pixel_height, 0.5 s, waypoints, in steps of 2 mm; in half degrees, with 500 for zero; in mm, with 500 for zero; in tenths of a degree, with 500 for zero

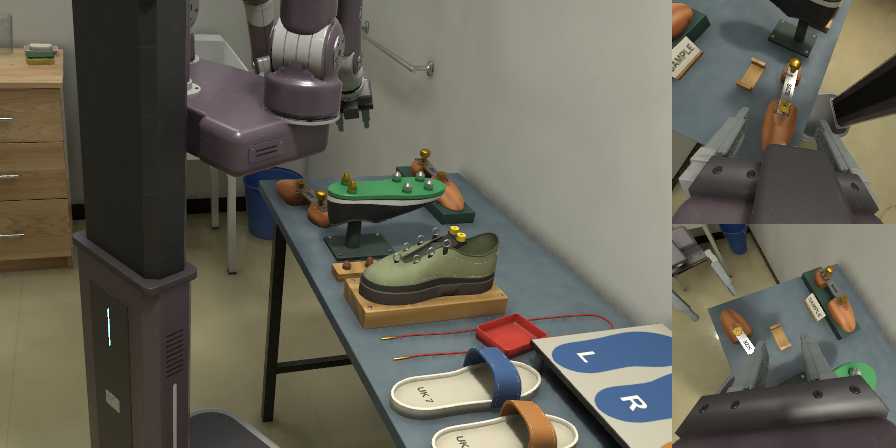R 89 511 1544, 18 77 61, 97 -23 0, 46. L -45 627 1690, 39 70 -59, -83 0 -55, 94. Base. Camera 1563, 4 44 89, 100 -10 0

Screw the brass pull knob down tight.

R355116532506500497500 L292142468500500500500 B500500500
